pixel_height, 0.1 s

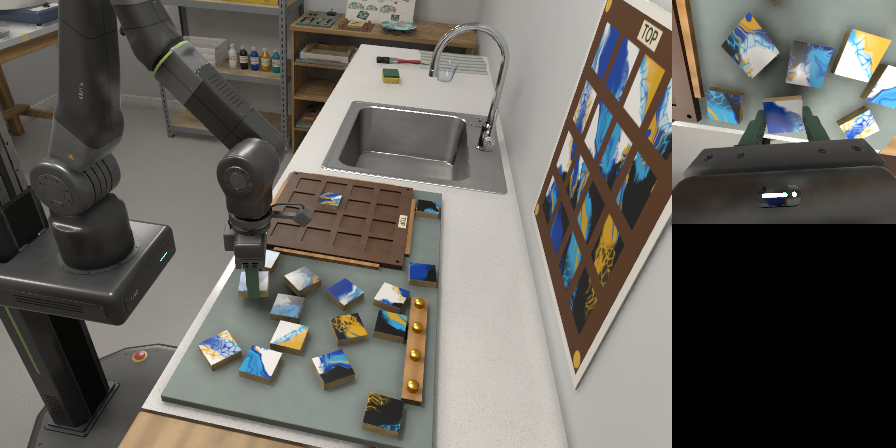R -119 582 638, -1 100 0, 7 0 -100, 51. Base. Camera 642, 3 58 82, 100 -5 0

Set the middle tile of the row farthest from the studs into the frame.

R272260078500504500489 B500500500
